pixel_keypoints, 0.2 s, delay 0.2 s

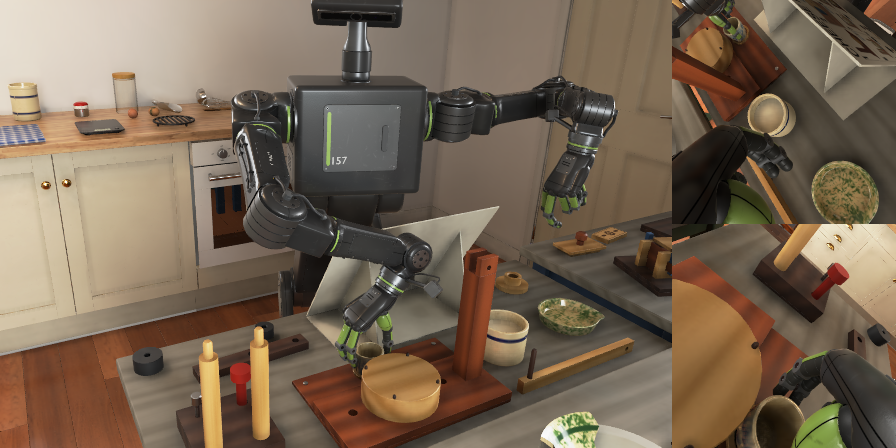R 59 259 1164, -2 92 39, -88 17 -45, 62, tips 19 1 125, 25 78 126, 6 77 124, -10 43 56, -22 42 51. L 499 -28 1264, 40 75 53, 81 -56 19, 62, tips 15 -7 124, 24 -83 126, 6 -86 125, -10 -40 66, -21 -39 60. Base. Camera 1483, 3 -93 -37

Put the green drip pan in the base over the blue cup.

R519588476538660479497679474t496502500i499513500m500513501r500498508l501497507 L710481532729533528712553532t500484500i500513500m500519500r500500500l499500501 B500500500
